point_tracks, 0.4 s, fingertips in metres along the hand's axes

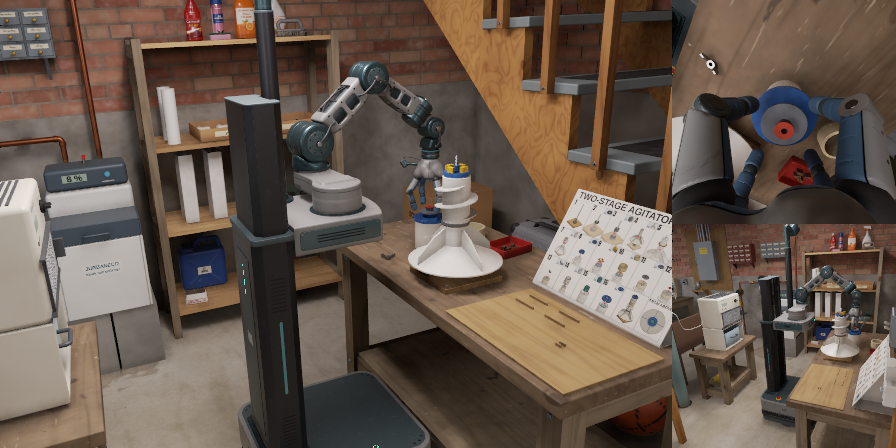R 321 -69 1970, 4 95 31, 96 -12 25, 92, tips 0 -56 157, 56 0 158, 0 55 157, -56 0 158. Base. Camera 712, -5 -95 -31
0: (429.3, 168.3, 1.933)
1: (413.7, 204.7, 1.956)
2: (444.1, 200.9, 1.983)
3 thumb: (0.000, -0.056, 0.157)
4 index: (0.056, 0.000, 0.158)
5 middle: (0.000, 0.055, 0.157)
6 ring: (-0.056, 0.000, 0.158)
base: (0.000, 0.000, 0.000)

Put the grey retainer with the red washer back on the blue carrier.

0: (429.2, 173.4, 1.938)
1: (416.9, 209.2, 1.964)
2: (440.8, 206.2, 1.986)
3 thumb: (0.000, -0.043, 0.157)
4 index: (0.043, 0.000, 0.158)
5 middle: (0.000, 0.043, 0.158)
6 ring: (-0.043, 0.000, 0.158)
